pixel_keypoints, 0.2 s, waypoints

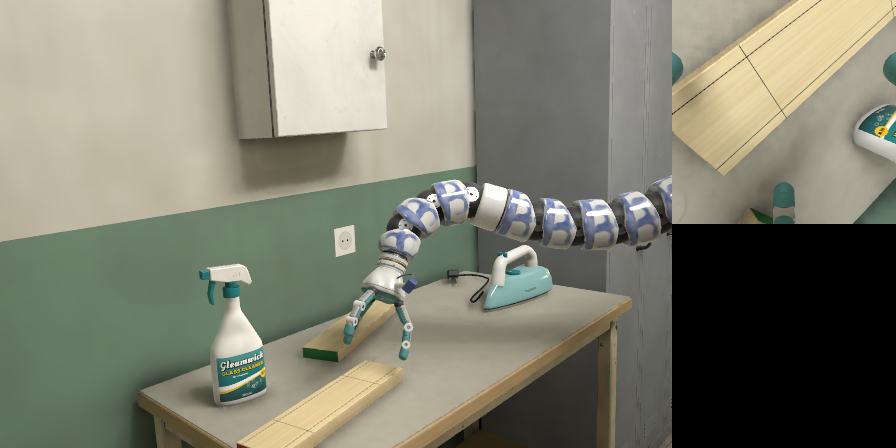R 61 229 1164, -33 90 -29, -94 -31 11, 133, tips 0 -75 146, 64 37 146, -64 37 146. Camera 517, -6 -98 -16

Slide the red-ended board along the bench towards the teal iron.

R548597502568701502492660502i500500500m500500500
